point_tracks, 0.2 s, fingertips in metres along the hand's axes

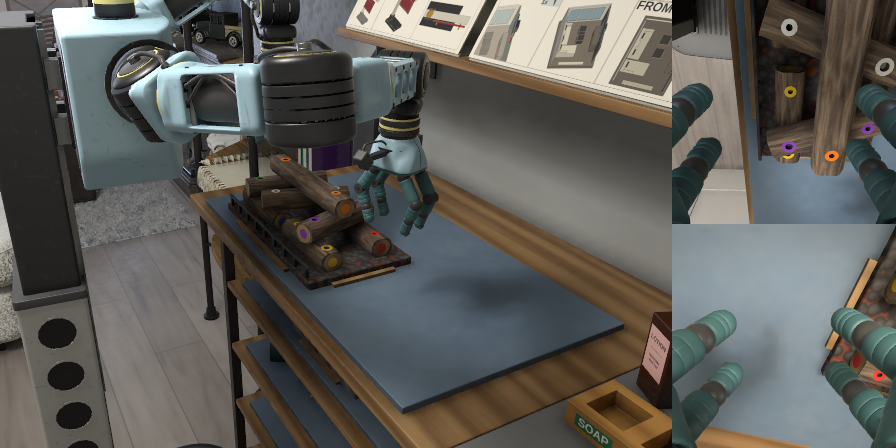R 90 -10 1004, -1 91 41, -74 -29 61, 52, tips 18 -34 130, 19 34 131, -19 34 131, -19 -34 131. L -103 -172 1193, -1 92 40, 87 -19 45, 80, tips 19 48 131, 19 -48 131, -19 -48 131, -19 48 131. Base. Camera 572, 1 -91 -41
0: (397.3, 141.9, 0.954)
1: (412.1, 223.0, 0.982)
2: (375.1, 209.8, 1.026)
3 thumb: (0.018, -0.034, 0.130)
4 index: (0.019, 0.034, 0.131)
5 middle: (-0.019, 0.034, 0.131)
6 ring: (-0.019, -0.034, 0.131)
10: (277.2, 63.6, 1.145)
11: (303.2, 126.4, 1.215)
12: (253.9, 133.1, 1.170)
13 thumb: (0.019, 0.048, 0.131)
14 index: (0.019, -0.048, 0.131)
15 middle: (-0.019, -0.048, 0.131)
16 ring: (-0.019, 0.048, 0.131)
base: (0.000, 0.000, 0.000)

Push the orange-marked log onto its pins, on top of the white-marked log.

0: (397.4, 141.9, 0.955)
1: (412.3, 223.1, 0.982)
2: (375.2, 209.8, 1.027)
3 thumb: (0.018, -0.035, 0.130)
4 index: (0.019, 0.035, 0.131)
6 ring: (-0.019, -0.035, 0.131)
10: (272.9, 60.3, 1.139)
11: (298.7, 124.0, 1.209)
12: (248.9, 130.1, 1.163)
16 ring: (-0.019, 0.049, 0.131)
